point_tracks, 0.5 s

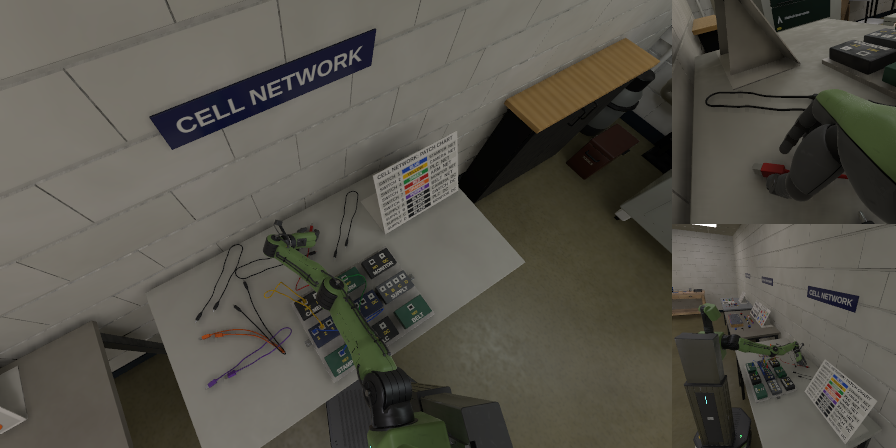R -108 27 1348, 9 -29 95, 99 16 -5, 16, tips 15 25 124, 15 68 126, 6 43 74, -10 40 66. Base. Camera 2116, 2 -42 -91
0: (304.3, 238.8, 1.234)
1: (305.3, 228.6, 1.349)
2: (313.7, 229.9, 1.347)
3: (0.015, 0.025, 0.124)
4: (0.015, 0.068, 0.126)
5: (0.006, 0.043, 0.074)
6: (-0.010, 0.040, 0.066)
base: (0.000, 0.000, 0.000)

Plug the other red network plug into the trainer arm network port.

0: (305.9, 239.6, 1.254)
1: (306.0, 228.8, 1.368)
2: (314.4, 229.7, 1.367)
4: (0.015, 0.068, 0.125)
6: (-0.010, 0.040, 0.065)
